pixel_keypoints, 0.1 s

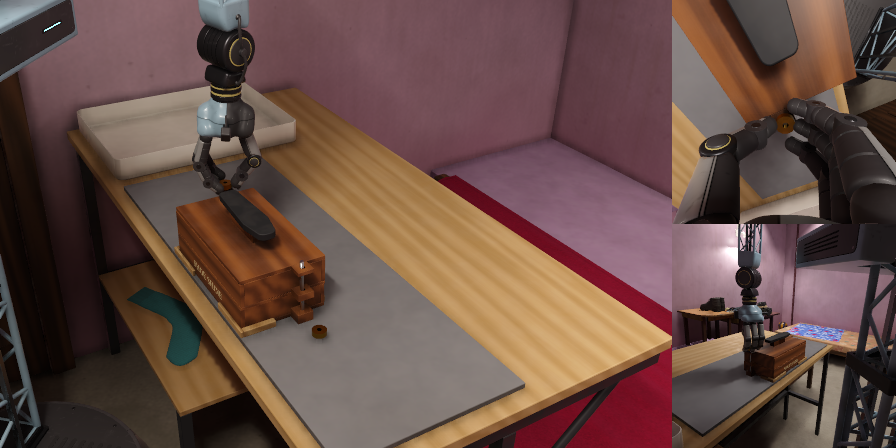R -226 -94 1609, -7 86 50, -100 -3 -9, 21, tips 0 -21 175, 30 13 176, 0 23 178, -30 13 176. Camera 891, 2 -86 -51

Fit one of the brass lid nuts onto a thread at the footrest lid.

R389351497395433495384429503t500508497i500498500m500487496r500499500
